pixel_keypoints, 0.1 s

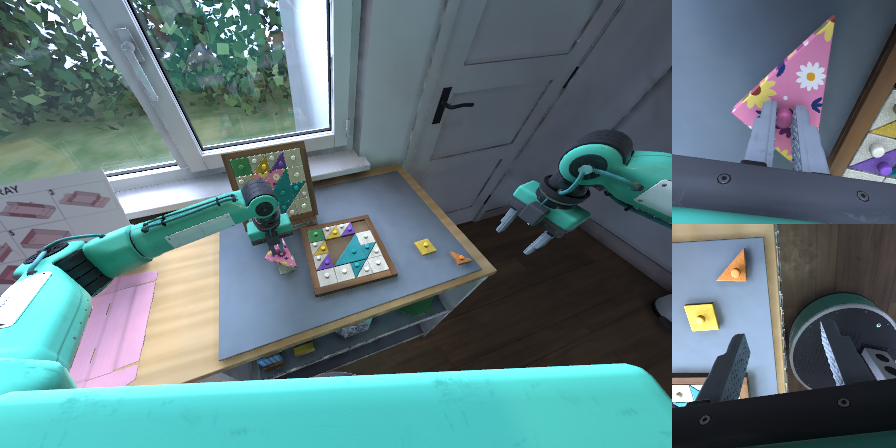R 415 31 516, 0 66 75, 43 67 -60, 60. L -179 78 684, 0 66 75, 94 -26 23, 13. Base. Head -2 49. Camera 1402, 0 -66 -75

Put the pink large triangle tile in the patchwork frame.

R715461500 L454491518464529511456530521 B500500500 E500500
